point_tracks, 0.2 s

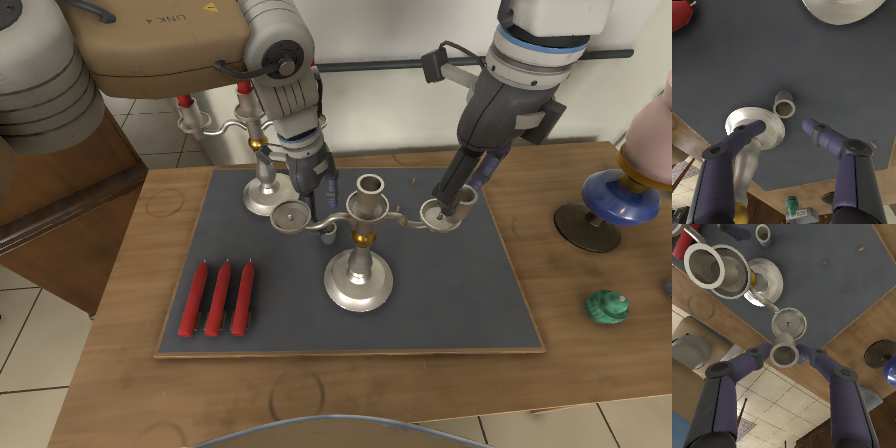R 144 -32 361, 0 59 81, 75 -53 39, 24, tips 0 -20 146, 0 20 146. L -15 -17 548, 20 63 75, 31 -77 56, 42, tips 0 30 146, 0 -29 147. Base. Head -1 54. Camera 530, 0 -59 -81
0: (506.5, 101.2, 0.264)
1: (448.5, 204.9, 0.352)
2: (471.1, 185.9, 0.369)
3: (0.000, -0.020, 0.146)
4: (0.000, 0.020, 0.146)
10: (308.4, 159.7, 0.458)
11: (332.0, 200.2, 0.566)
12: (320.3, 226.8, 0.531)
13: (0.000, 0.030, 0.146)
14: (0.000, -0.029, 0.147)
base: (0.000, 0.000, 0.000)
head: (-0.012, 0.937)

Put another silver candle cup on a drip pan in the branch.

0: (500.0, 98.6, 0.270)
1: (448.4, 198.0, 0.361)
2: (463.4, 185.6, 0.373)
3: (0.000, -0.011, 0.143)
4: (0.000, 0.008, 0.142)
10: (308.4, 159.7, 0.458)
11: (332.1, 200.1, 0.566)
12: (320.3, 227.0, 0.531)
